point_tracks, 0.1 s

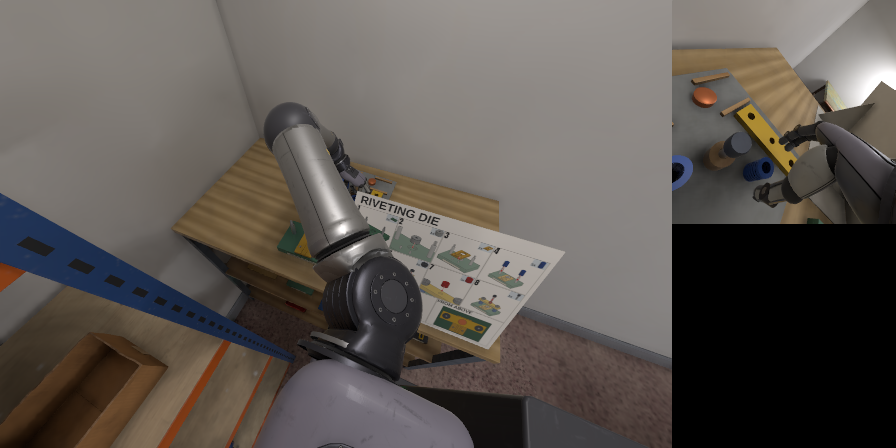R 67 -108 771, 0 57 82, 91 34 -24, 59, tips 13 4 105, 20 75 105, 6 75 105, -8 34 55. Base. Head -67 55. Camera 648, 0 -57 -82
0: (357.1, 164.2, 0.672)
1: (343.8, 188.2, 0.780)
2: (365.2, 195.2, 0.761)
3: (0.013, 0.004, 0.105)
4: (0.020, 0.075, 0.105)
5: (0.006, 0.075, 0.105)
6: (-0.008, 0.034, 0.055)
base: (0.000, 0.000, 0.000)
head: (-1.173, 0.965)

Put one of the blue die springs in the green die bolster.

0: (356.7, 167.2, 0.679)
1: (346.1, 191.1, 0.785)
2: (361.8, 196.5, 0.771)
3: (0.013, 0.014, 0.105)
4: (0.020, 0.064, 0.105)
5: (0.006, 0.066, 0.105)
